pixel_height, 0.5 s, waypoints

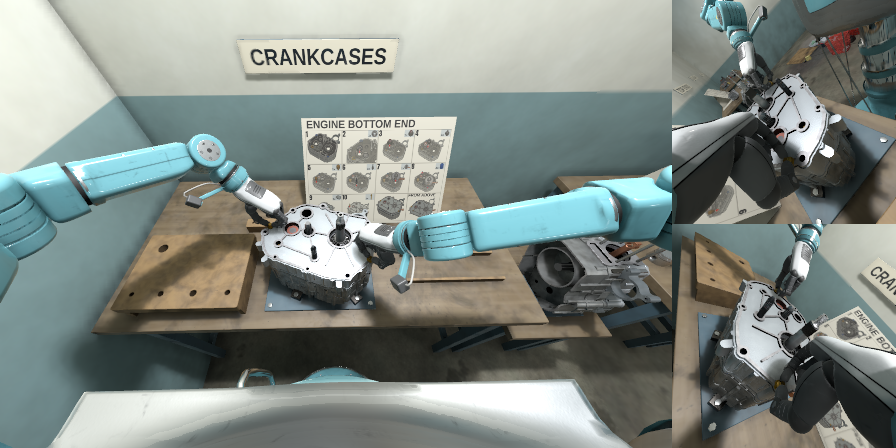R 82 470 260, 0 100 0, -64 1 77, 1, tips 17 34 106, 19 56 108, 7 45 63. L -168 470 356, 0 100 0, -99 0 17, 1, tips 18 -34 107, 19 -56 108, 7 -45 64. Base. Camera 654, 0 79 61, 100 0 0

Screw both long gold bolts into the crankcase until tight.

R371258183501624500499t502509495i501491495m500500500 L271226183500624501499t500493496i501509495m500500501 B500500500
